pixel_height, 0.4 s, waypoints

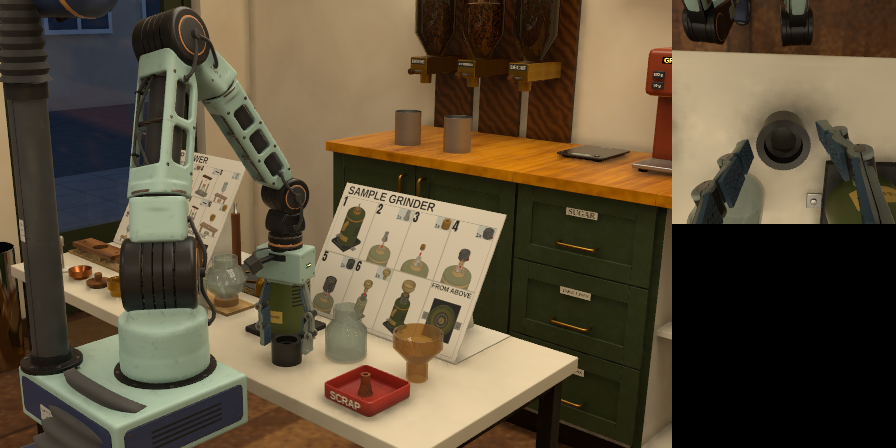R -93 611 1442, -1 100 0, -89 0 45, 78. Base. Camera 656, 0 26 97, 100 0 0

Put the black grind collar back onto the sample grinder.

R285339042500500500471 B500500500
